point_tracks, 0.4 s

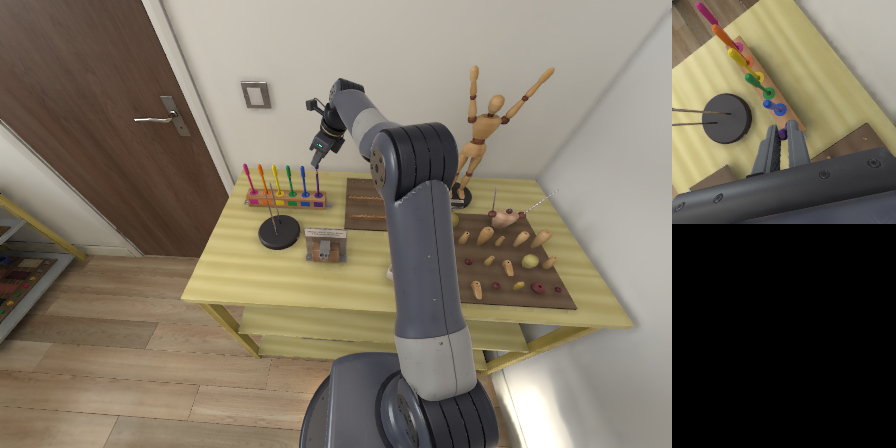R -60 -195 771, -38 46 80, 39 -71 59, 12. Base. Head 4 50. Camera 662, 0 -64 -77
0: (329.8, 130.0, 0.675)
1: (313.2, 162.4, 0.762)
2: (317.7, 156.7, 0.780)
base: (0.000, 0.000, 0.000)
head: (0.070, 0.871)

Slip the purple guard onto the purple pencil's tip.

0: (330.0, 133.5, 0.683)
1: (313.7, 164.9, 0.771)
2: (317.8, 159.7, 0.788)
head: (0.070, 0.868)
